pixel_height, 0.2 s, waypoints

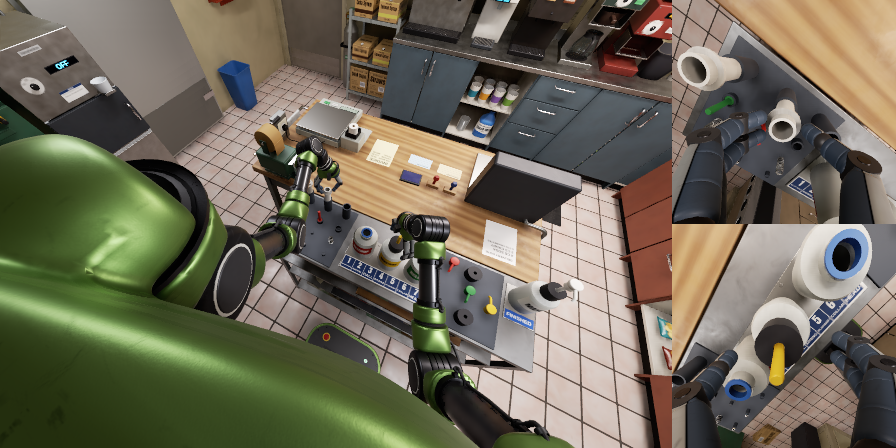R 230 738 356, 1 100 1, 26 0 -97, 103, tips 0 -61 145, 12 59 147, -12 59 146. L -37 780 637, -6 100 -1, 100 6 7, 37, tips 0 28 145, 12 -27 146, -12 -27 146. Base. Camera 933, 0 86 51, 100 0 0

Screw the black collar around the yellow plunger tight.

R400248199499485501502t500499500i500501500m500501500 L327188153t500500500i500500500m500500500 B500500500
